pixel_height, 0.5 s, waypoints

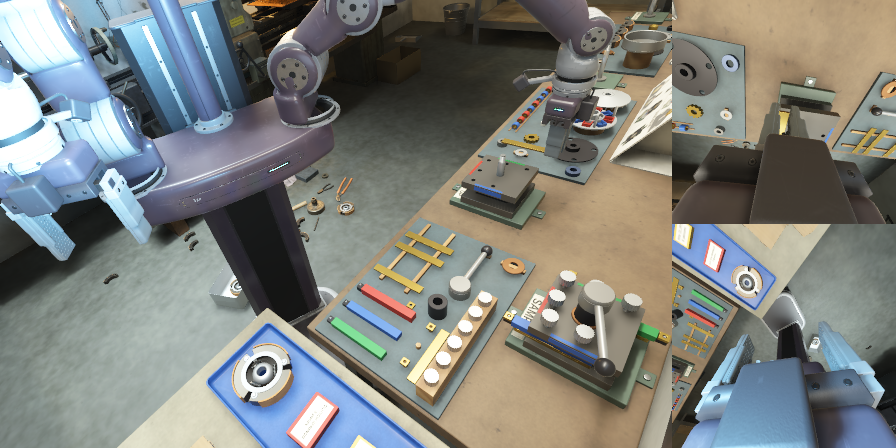R -349 283 340, 0 100 0, -99 0 -12, 94. L 378 479 678, -1 100 0, -67 -1 -74, 15. Base. Camera 613, -11 67 74, 99 16 0

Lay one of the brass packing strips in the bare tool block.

R100238330500500500500 L553167076500500499485 B500500500
